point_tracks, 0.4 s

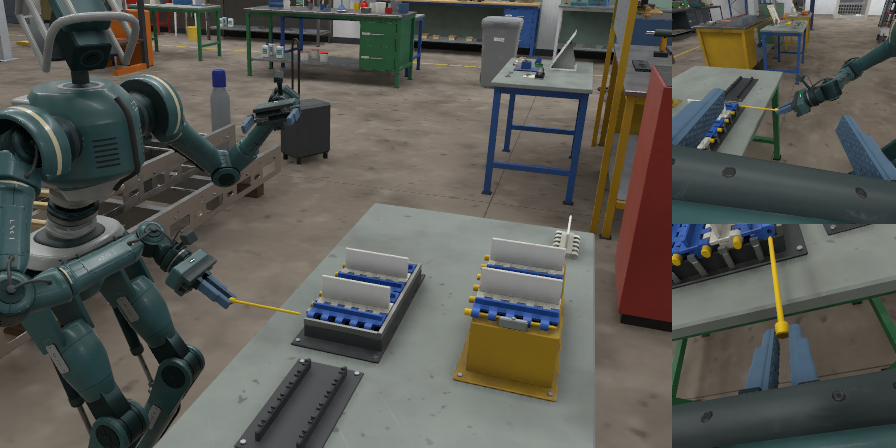R -227 158 1379, 79 61 -7, -34 35 -87, 11. L -171 -248 1647, -17 47 -87, -96 12 25, 110. Base. Camera 709, 2 -93 -37
0: (181.6, 263.7, 1.387)
1: (229.7, 295.5, 1.393)
2: (222.5, 302.1, 1.365)
10: (278.0, 108.2, 1.751)
11: (242.3, 127.6, 1.664)
12: (291.0, 119.3, 1.631)
base: (0.000, 0.000, 0.000)

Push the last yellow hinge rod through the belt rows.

0: (190.9, 265.7, 1.380)
1: (238.1, 298.8, 1.381)
2: (233.5, 303.1, 1.363)
